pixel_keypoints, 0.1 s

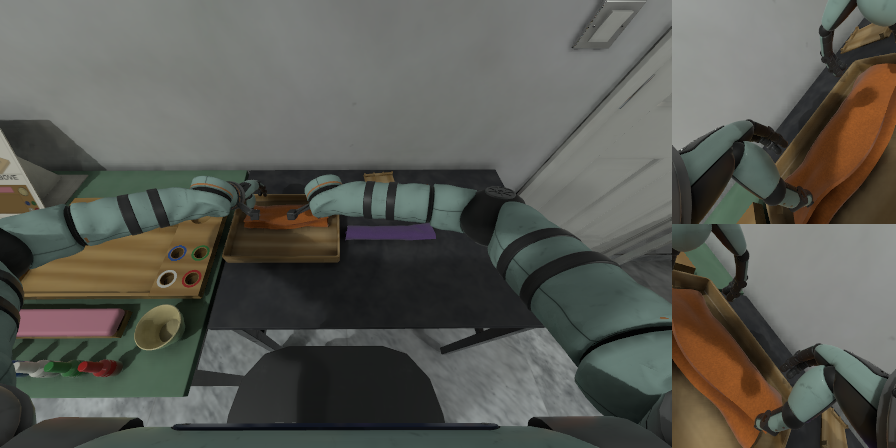R -54 -57 681, -3 46 89, -18 -88 45, 60, tips 13 3 104, 18 76 105, 3 75 105. L -217 -56 681, 2 46 89, -16 88 -45, 60, tips 13 -3 104, 18 -76 106, 3 -76 105. Base. Head 0 50. Camera 1385, 0 -56 -83

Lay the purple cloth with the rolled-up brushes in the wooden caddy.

R494428484495486486490454483t500501500i500500500m500500500 L422428484432490480441451488t500500499i500500499m500500500 B500500500
